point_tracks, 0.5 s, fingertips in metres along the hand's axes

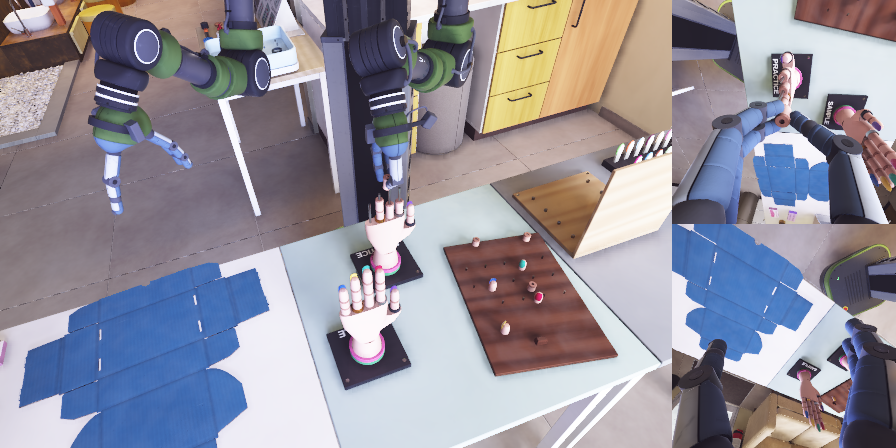R -334 -77 742, 9 70 71, 56 -63 54, 126, tips 0 -75 146, 12 74 147, -12 74 147. L 100 -89 788, 7 61 79, 23 76 -61, 5, tips 0 13 145, 12 -8 146, -12 -10 146. Base. Camera 792, -10 -70 -71
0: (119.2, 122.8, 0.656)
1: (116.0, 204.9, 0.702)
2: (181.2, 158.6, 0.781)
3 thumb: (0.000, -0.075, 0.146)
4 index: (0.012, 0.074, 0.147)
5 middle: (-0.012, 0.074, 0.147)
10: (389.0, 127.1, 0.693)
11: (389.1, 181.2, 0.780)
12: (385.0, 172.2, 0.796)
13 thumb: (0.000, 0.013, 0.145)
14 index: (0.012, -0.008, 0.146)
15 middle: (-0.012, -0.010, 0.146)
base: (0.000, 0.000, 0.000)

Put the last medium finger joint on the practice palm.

0: (119.4, 122.6, 0.656)
1: (116.1, 204.7, 0.702)
2: (181.4, 158.4, 0.781)
10: (390.4, 128.8, 0.708)
11: (390.0, 180.7, 0.797)
12: (386.8, 173.6, 0.809)
13 thumb: (0.000, 0.004, 0.141)
14 index: (0.012, 0.000, 0.143)
15 middle: (-0.012, -0.002, 0.143)
